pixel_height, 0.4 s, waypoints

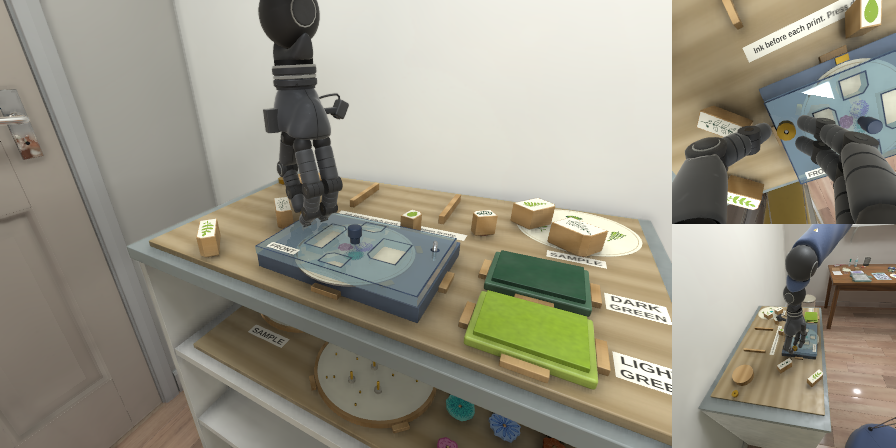R -57 203 502, 0 100 0, 53 0 -85, 32, tips 0 -28 176, 15 26 178, -15 27 178. Camera 276, -2 43 90, 100 5 0

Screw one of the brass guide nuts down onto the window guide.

R305205073501407500499t500500500i500500500m500501500
